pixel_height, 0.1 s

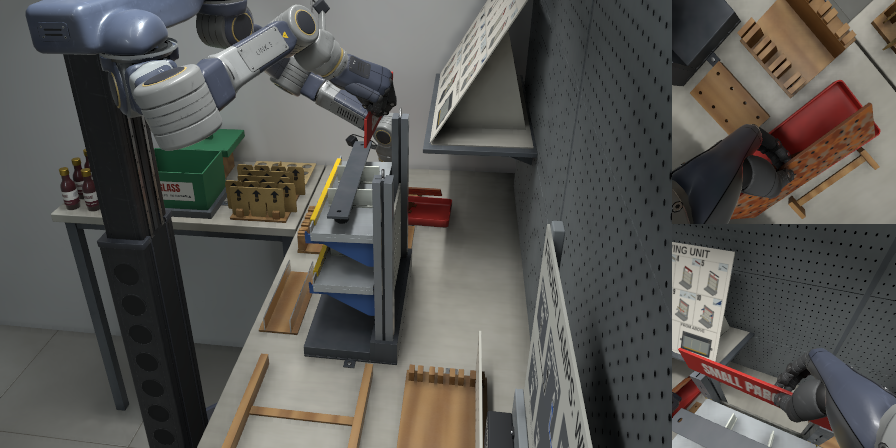R 58 428 1186, 12 87 48, 98 -4 -18, 0, tips 15 40 124, 23 54 125, 6 52 125, -10 43 56, -22 42 51. L 115 850 1692, 17 60 78, 16 -80 58, 0, tips 15 -40 124, 23 -54 125, 6 -53 125, -10 -43 56, -22 -41 51. Base. Camera 912, -2 50 87, 100 4 0

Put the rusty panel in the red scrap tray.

R374107484t505542474i495478488m497475482r500500500l501499501 L386192046503501500500t505458473i496522489m498524483r500500500l501501501 B500500500
